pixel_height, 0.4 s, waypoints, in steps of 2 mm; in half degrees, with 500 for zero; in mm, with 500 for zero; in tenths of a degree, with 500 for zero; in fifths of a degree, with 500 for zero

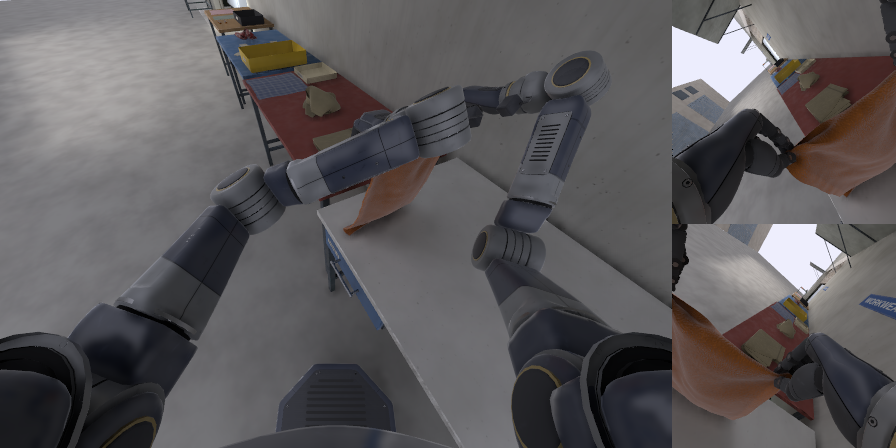R 282 301 546, -19 94 28, -52 -34 78, 0, tips 15 37 124, 22 51 126, 2 49 125, -12 47 122, -28 49 110. L 84 302 446, -11 94 31, 31 33 -89, 2, tips 18 -36 125, 22 -54 127, 9 -53 127, -13 -47 122, -27 -49 109. Base. Head 0 52. Camera 1482, 0 79 62, 100 0 0

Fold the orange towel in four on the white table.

R446130589499500499500t506542476i495474487m503490494r500500500l500500500 L372153589499501500498t503458476i496528486m496515492l500500500 B500500500 E499500
